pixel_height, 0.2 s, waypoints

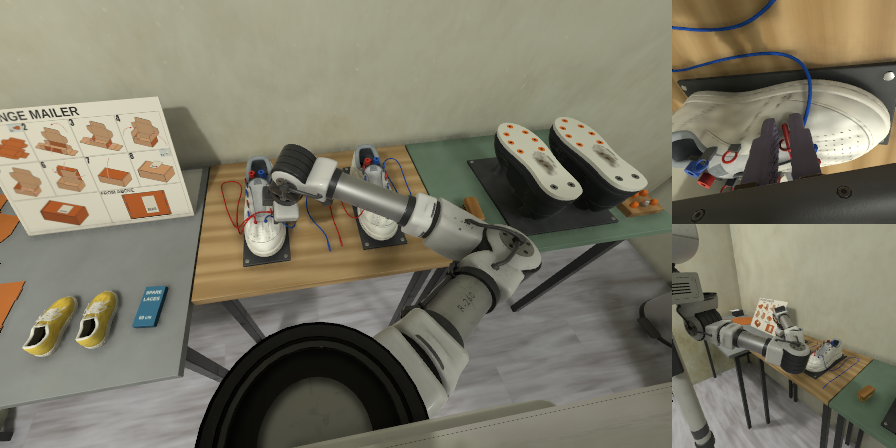R -139 532 435, -30 90 32, 12 37 -92, 12. Base. Head -9 54. Camera 619, 0 80 60, 100 0 0

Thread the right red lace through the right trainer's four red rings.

R277210082500500500491 B500500500
